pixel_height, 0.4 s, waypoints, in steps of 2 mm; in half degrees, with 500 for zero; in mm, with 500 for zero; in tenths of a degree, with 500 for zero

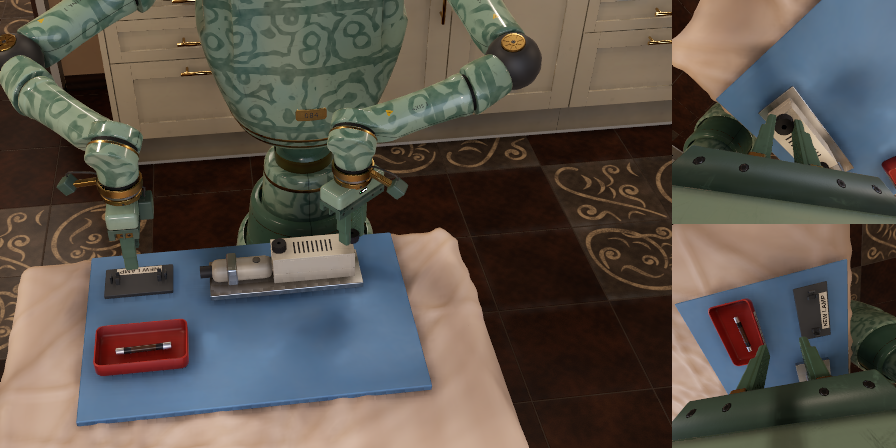R -332 1030 1142, -1 100 0, -14 0 99, 42. L 30 1064 1230, 0 100 0, -69 0 -72, 24. Base. Camera 1949, 0 65 76, 100 0 0

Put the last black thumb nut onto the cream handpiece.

R131251459500500500501 L348230442500486500496 B500500500
